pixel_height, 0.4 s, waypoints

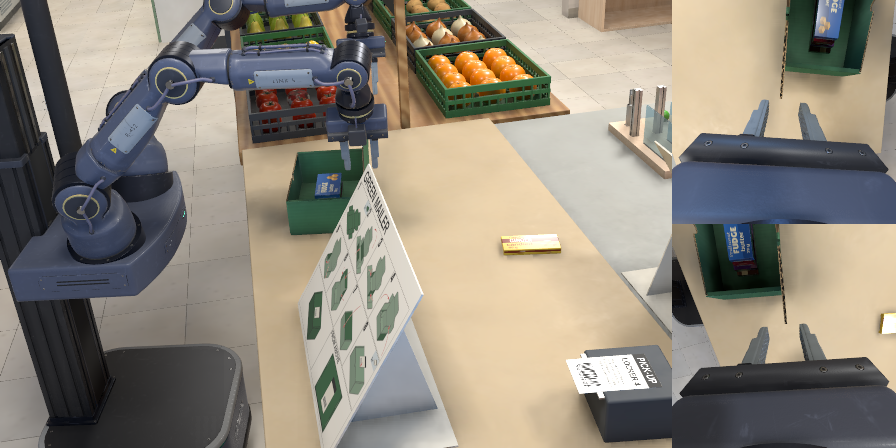R -9 664 1495, 2 95 31, 100 0 -4, 41. L 8 664 1901, -1 95 -31, -100 0 4, 40. Base. Camera 859, -4 47 88, 100 9 0

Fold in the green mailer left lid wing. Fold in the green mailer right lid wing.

R361155189500500499463 L363097190501500500461
